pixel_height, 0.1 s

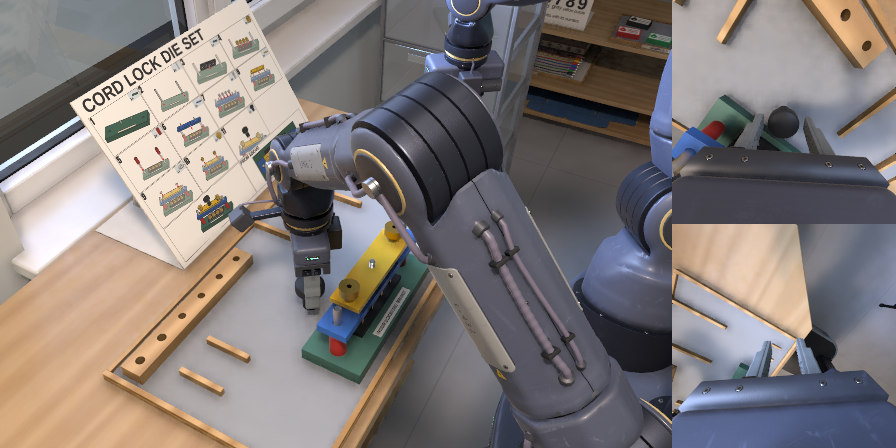R 195 580 880, 0 100 0, 99 0 14, 35. L -38 686 632, 0 100 0, -15 0 99, 57. Base. Camera 740, 0 67 74, 100 0 0

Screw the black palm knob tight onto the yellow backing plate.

R454125161500500500500 L309284051500500500500 B500500500
